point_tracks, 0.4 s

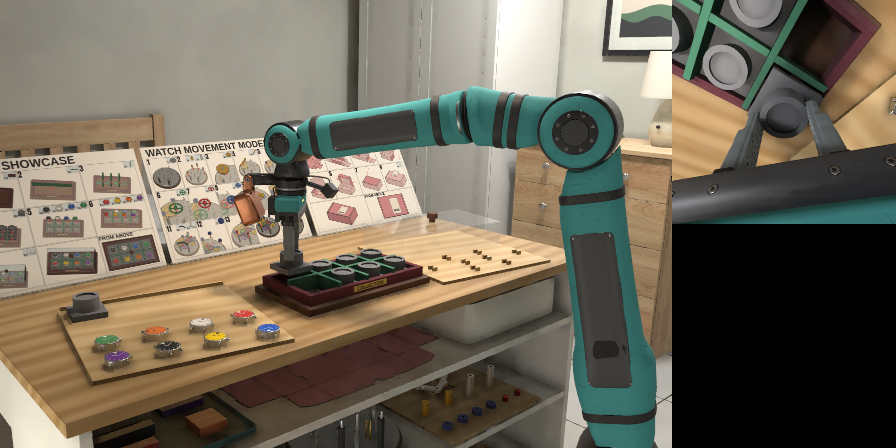R -92 55 1424, -1 97 24, -10 23 -97, 47. Base. Camera 485, 1 -97 -23
0: (289.9, 192.5, 1.395)
1: (292.9, 245.3, 1.456)
2: (287.7, 254.2, 1.391)
base: (0.000, 0.000, 0.000)

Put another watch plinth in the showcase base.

0: (290.1, 195.4, 1.397)
1: (292.9, 248.3, 1.456)
2: (288.0, 256.8, 1.395)
